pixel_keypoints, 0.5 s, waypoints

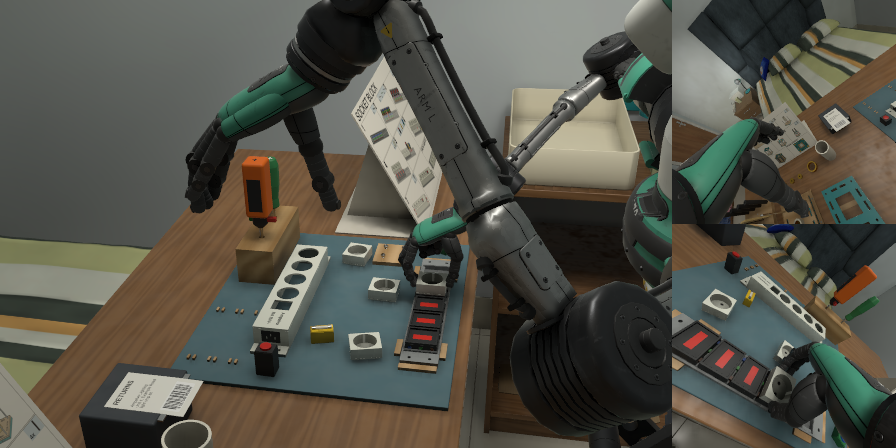R 167 96 1390, 2 89 46, -98 -8 20, 44, tips 15 17 124, 23 76 125, 6 76 125, -10 42 56, -22 42 51. L -63 -27 747, 3 89 46, 98 7 -19, 96, tips 15 12 123, 21 -106 124, 4 -106 125, -13 -107 122, -28 -104 102. Base. Camera 775, -3 -89 -45

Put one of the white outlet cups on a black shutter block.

R596489500614582500574578500t500497500i500503500m500503500r500499501l501499500 L424270501493461500375451501 B500500500
